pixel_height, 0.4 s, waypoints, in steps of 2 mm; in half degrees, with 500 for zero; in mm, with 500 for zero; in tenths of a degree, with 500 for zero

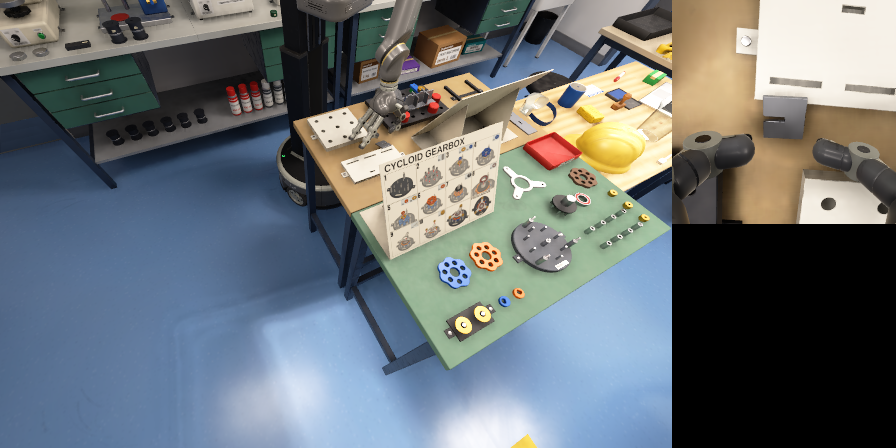R 212 718 871, 7 99 -15, -88 -1 -48, 45, tips 0 -35 157, 30 117 163, 0 33 160, -30 125 157. Base. Camera 1588, 3 84 54, 100 -4 0

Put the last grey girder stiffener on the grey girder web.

R381142415501500501501t500499500i500504496m500500500r500501500 B500500500
